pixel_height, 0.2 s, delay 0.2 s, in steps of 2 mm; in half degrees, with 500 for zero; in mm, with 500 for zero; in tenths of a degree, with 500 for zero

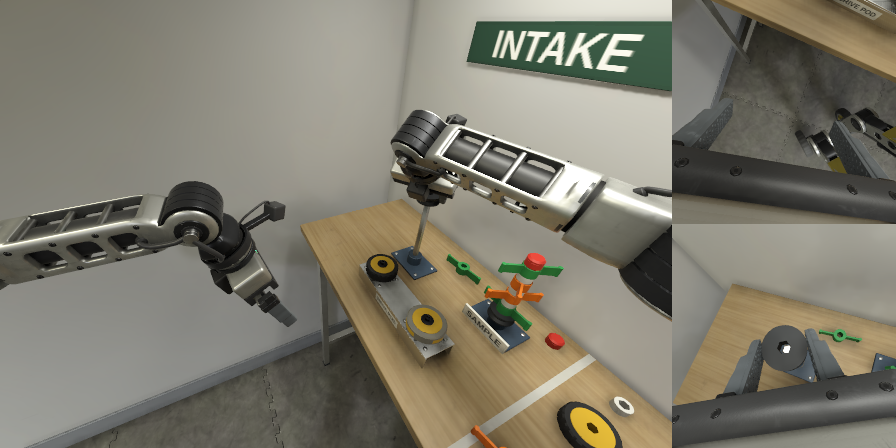R 195 285 481, 38 74 55, 82 0 -58, 47. L -108 378 298, 29 94 19, 54 0 -84, 110. Base. Camera 1340, 0 61 80, 100 0 0

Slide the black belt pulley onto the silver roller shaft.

R427200518500500500490 L273292481
